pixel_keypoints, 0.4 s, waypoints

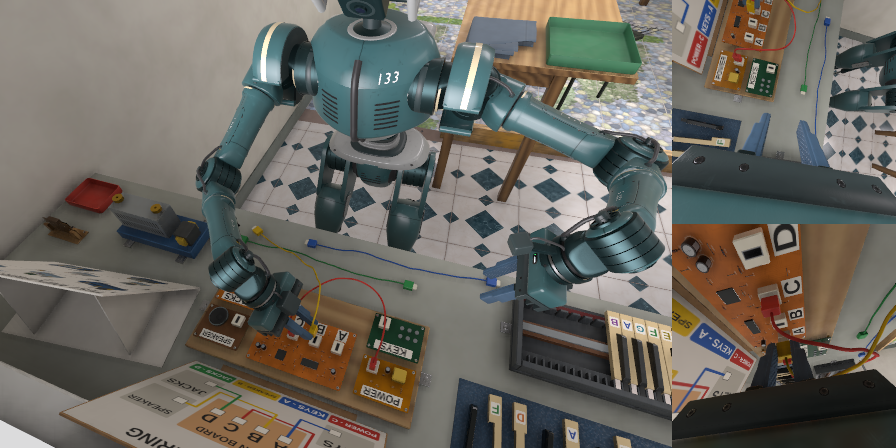R -56 209 708, 58 63 51, 33 -76 56, 19. L 265 104 604, -41 39 82, 34 -77 54, 38. Base. Camera 770, -5 -61 -79

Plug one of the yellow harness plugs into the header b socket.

R432609512469666515475646507 L717558500 B500500500
